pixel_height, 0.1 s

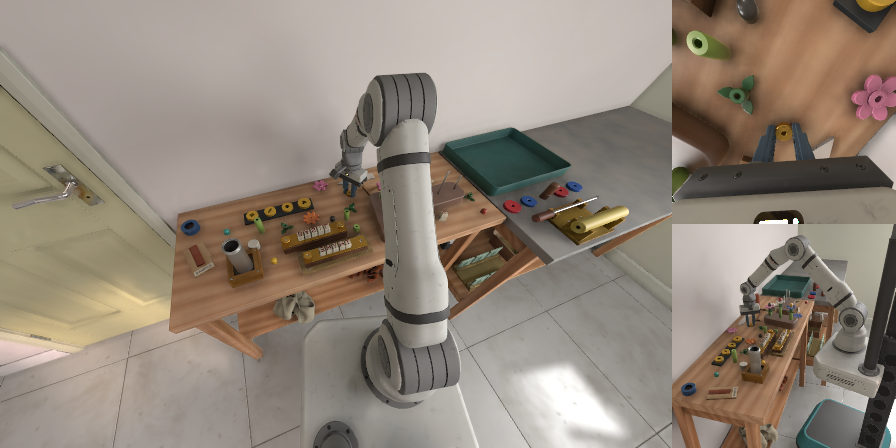R 53 633 647, 0 100 1, -80 0 60, 23. Base. Camera 647, 0 79 61, 100 0 0

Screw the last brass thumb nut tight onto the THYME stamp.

R349189024500500500491
